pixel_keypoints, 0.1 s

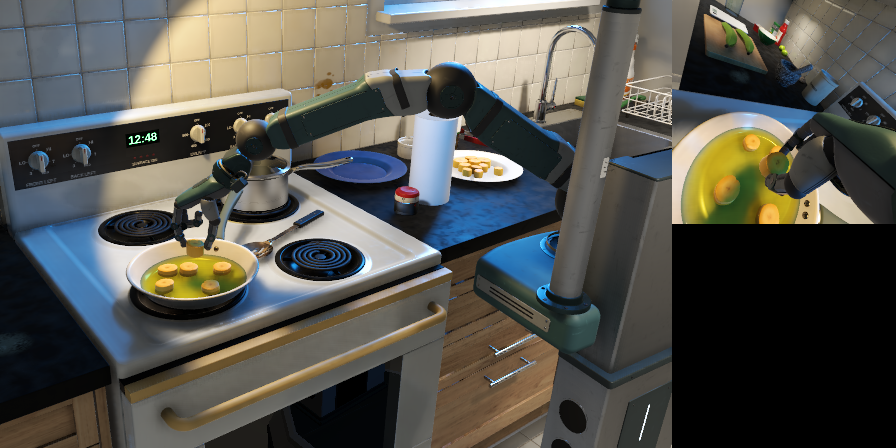R -271 35 1369, -5 94 33, -99 -10 12, 18, tips 15 24 124, 16 70 125, 7 44 65. Base. Camera 725, 4 -91 -42

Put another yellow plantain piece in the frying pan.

R357451501364541501353540500t500507499i500494500m500500500 B500500500
